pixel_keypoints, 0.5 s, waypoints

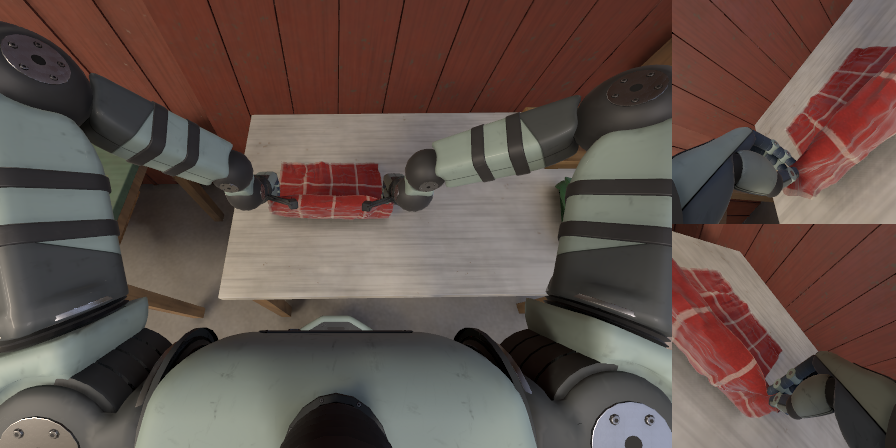R 136 -67 686, 0 45 90, 1 -90 45, 0, tips 11 34 104, 20 40 105, 3 40 105, -11 38 102. L -163 -73 689, 0 43 90, 3 90 -43, 0, tips 13 -36 103, 18 -47 105, 4 -46 104, -11 -43 102. Base. Head 0 64. Camera 1530, 0 -44 -90

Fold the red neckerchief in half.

R559388480550439484550430484t503515494i497492496m500495498r500500500 L426385479438439479438426484t501492497i499508497m500501499r500501500 B500500500 E500499
